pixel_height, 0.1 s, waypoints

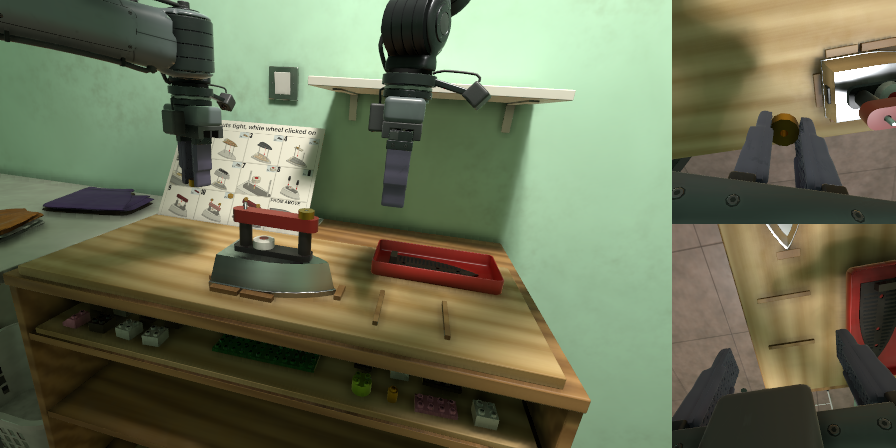R 93 105 495, 0 100 0, 22 0 98, 94. L -240 136 621, 0 100 1, 83 0 -56, 24. Base. Camera 321, 2 31 95, 100 -7 0

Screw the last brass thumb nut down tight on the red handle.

R394188215500500500500 L207174194499500500476 B500500500
